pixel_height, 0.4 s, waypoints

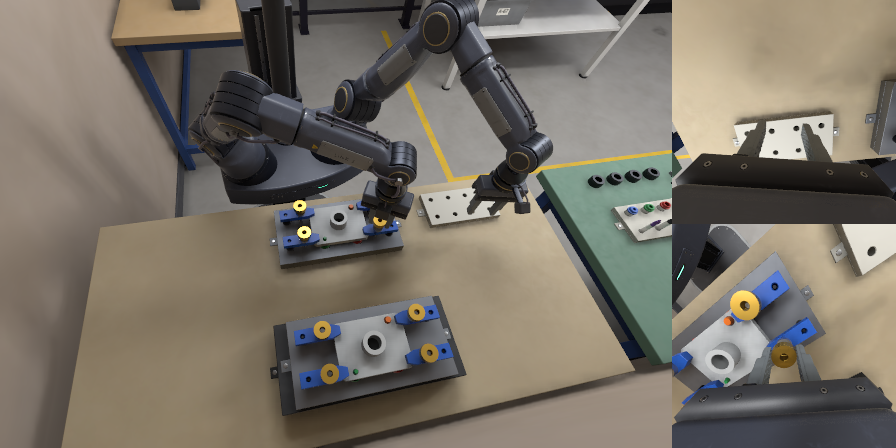R 154 723 428, 0 100 0, 95 0 -33, 33. L 433 722 471, 0 100 0, -100 0 2, 50. Base. Camera 833, 5 87 50, 100 -6 0

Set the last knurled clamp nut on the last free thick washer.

R379221102500500500467 B500500500
